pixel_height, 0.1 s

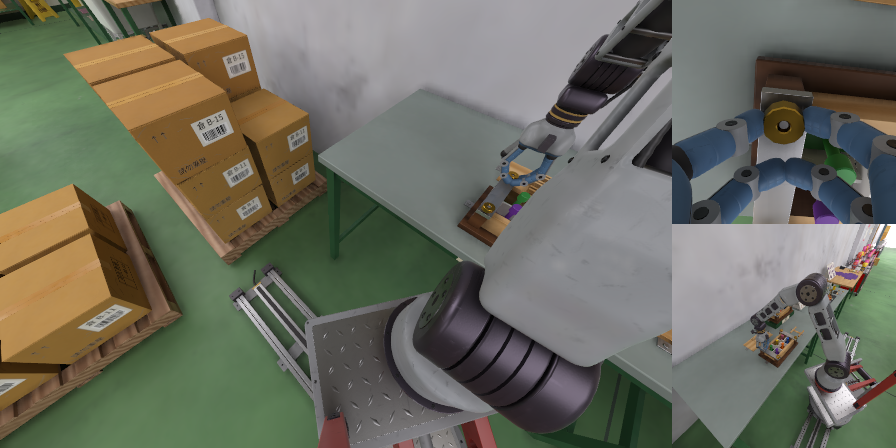R 464 422 429, -6 99 -8, 81 0 -59, 20, tips 18 -18 146, 18 19 146, -18 6 142, -18 -5 142. Base. Camera 520, 0 83 56, 100 0 0

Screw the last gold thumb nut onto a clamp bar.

R509175098500557500485t500518492i500474489m500488494r500512494
